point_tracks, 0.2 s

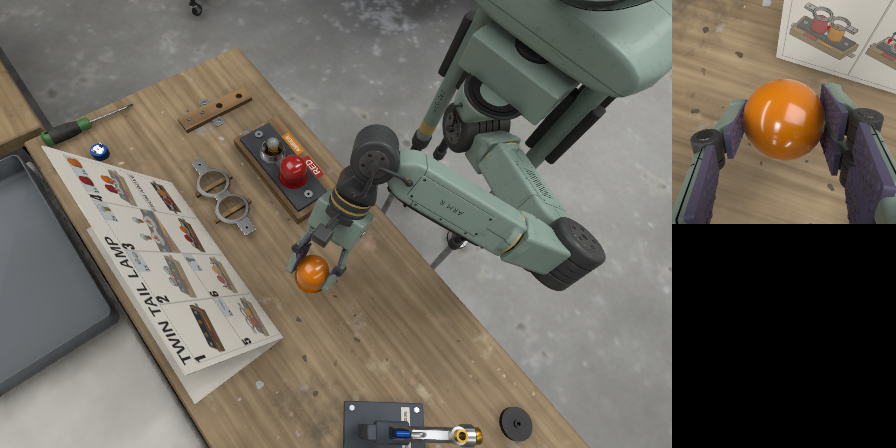R -39 81 745, -39 74 55, -82 -55 15, 54. Camera 1714, 11 -42 -90
0: (339.7, 218.4, 0.679)
1: (329.8, 281.6, 0.739)
2: (295.3, 257.6, 0.750)

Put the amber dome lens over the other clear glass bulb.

0: (329.6, 183.0, 0.691)
1: (317.9, 245.6, 0.754)
2: (289.1, 225.0, 0.764)
